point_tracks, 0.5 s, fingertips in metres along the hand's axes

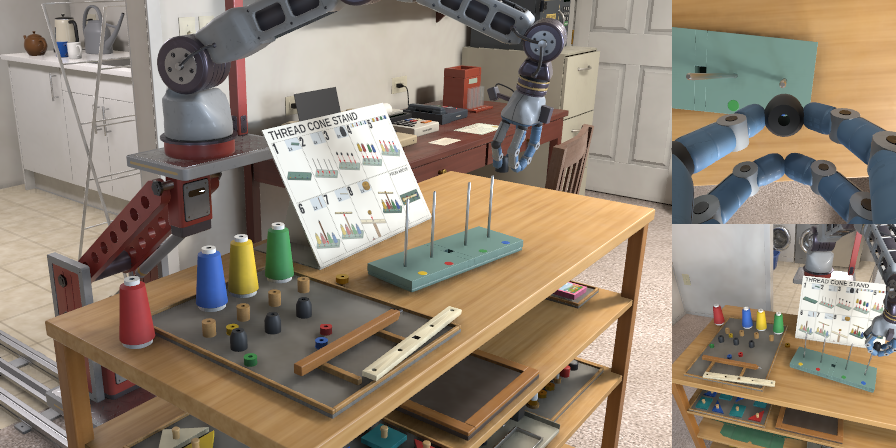R 355 -124 1514, -16 88 44, 67 -23 71, 21, tips 18 -18 146, 18 19 146, -18 6 142, -18 -6 142. Base. Camera 564, 0 -95 -32
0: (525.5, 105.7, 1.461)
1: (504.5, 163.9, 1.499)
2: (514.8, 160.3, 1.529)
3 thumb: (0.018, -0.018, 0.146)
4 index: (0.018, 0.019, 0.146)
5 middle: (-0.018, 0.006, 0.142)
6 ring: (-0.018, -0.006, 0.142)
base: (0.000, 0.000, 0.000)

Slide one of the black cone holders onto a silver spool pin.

0: (519.7, 107.0, 1.470)
1: (500.9, 164.2, 1.513)
2: (507.5, 161.9, 1.532)
3 thumb: (0.018, -0.006, 0.141)
4 index: (0.018, 0.002, 0.140)
5 middle: (-0.018, 0.002, 0.141)
6 ring: (-0.018, -0.003, 0.141)
